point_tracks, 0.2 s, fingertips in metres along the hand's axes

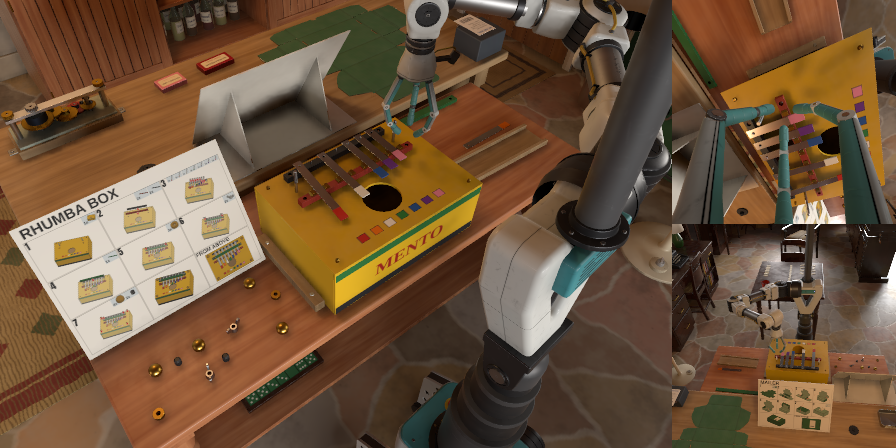R 165 -220 1221, -1 66 76, -25 73 -64, 33, tips 0 -23 200, 19 11 200, -20 11 200. Base. Camera 1759, 0 -66 -76
0: (413.7, 82.0, 1.130)
1: (409.2, 119.8, 1.238)
2: (405.4, 134.1, 1.204)
3 thumb: (0.000, -0.023, 0.200)
4 index: (0.019, 0.011, 0.200)
5 middle: (-0.020, 0.011, 0.200)
base: (0.000, 0.000, 0.000)

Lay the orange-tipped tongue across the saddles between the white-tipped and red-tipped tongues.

0: (437.0, 71.4, 1.168)
1: (428.9, 108.7, 1.276)
2: (430.2, 122.8, 1.241)
4 index: (0.020, 0.011, 0.200)
